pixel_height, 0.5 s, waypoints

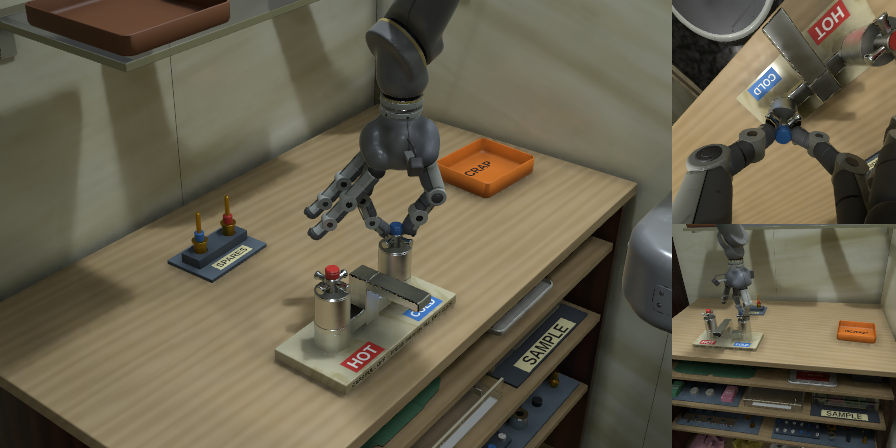R 91 709 1214, 0 100 0, -99 0 -12, 16, tips 0 -22 176, 30 121 160, 0 18 178, -30 121 160. Camera 860, 0 51 86, 100 0 0

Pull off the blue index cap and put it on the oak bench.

R395218155500500500484t500536481i500489508m500451467r500489508
